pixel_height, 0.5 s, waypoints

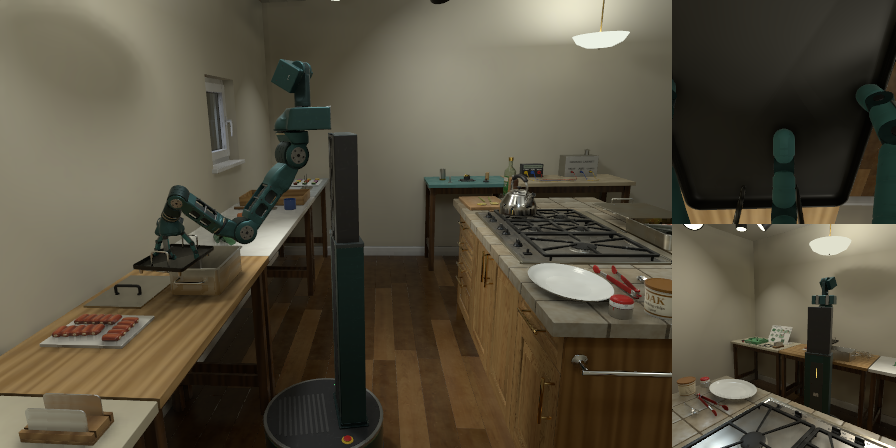R -599 498 1544, 0 100 0, 82 0 -57, 109, tips 0 -103 143, 69 40 154, 5 -3 141. Base. Camera 685, -1 24 97, 100 3 0

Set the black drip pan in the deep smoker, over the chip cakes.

R189248179500501500525t500483486i521512489m500500500 B500500500
